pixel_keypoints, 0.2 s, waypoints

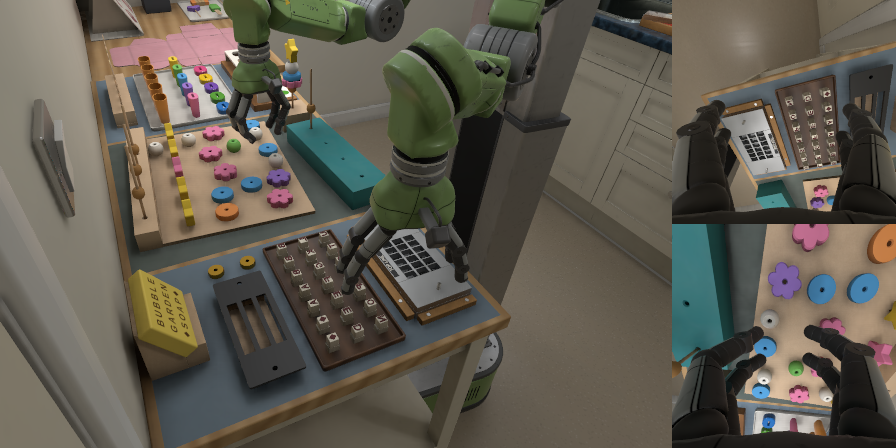R -158 -199 988, -3 77 63, -81 36 -47, 44, tips 18 -30 147, 18 30 147, -18 30 147, -18 -30 147. L 85 59 607, -2 77 64, -99 8 -13, 126, tips 18 74 147, 18 -74 147, -18 -74 147, -18 74 147. Base. Camera 576, 2 -77 -64

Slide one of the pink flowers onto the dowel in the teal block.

R384303488401379488378392487t500500500i500500500m500500500r500500500 L577453501 B500500500
